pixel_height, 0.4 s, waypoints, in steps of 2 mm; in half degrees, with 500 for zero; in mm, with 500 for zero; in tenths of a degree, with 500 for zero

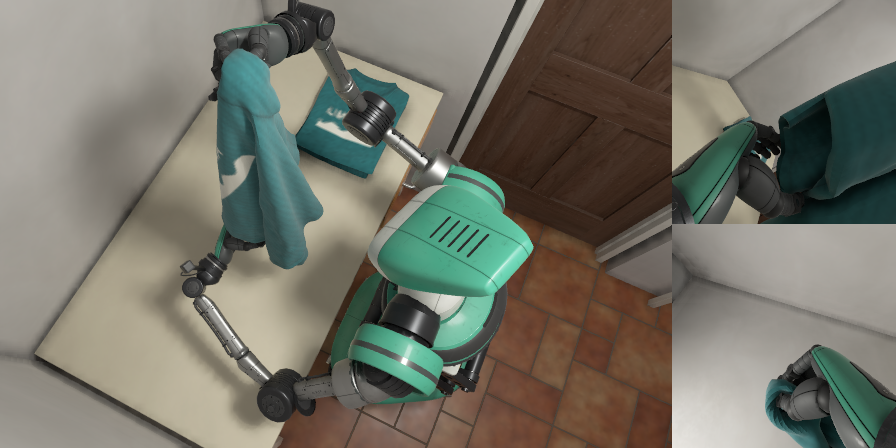R -124 539 424, 7 -43 -90, -100 0 -7, 0, tips 14 40 124, 22 52 126, 2 49 126, -12 46 121, -28 87 110. L -157 1107 417, 97 -13 23, 23 0 -97, 63, tips 15 -8 124, 21 -86 125, 4 -86 125, -13 -88 122, -28 -86 110. Base. Camera 2187, 2 93 35, 100 -2 0

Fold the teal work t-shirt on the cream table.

R236069824500500500500t506537480i497478489m504488493r500500500l500501499 L263224540500500500485t500493500i500508500m500508500r500507500l500507499 B500500500
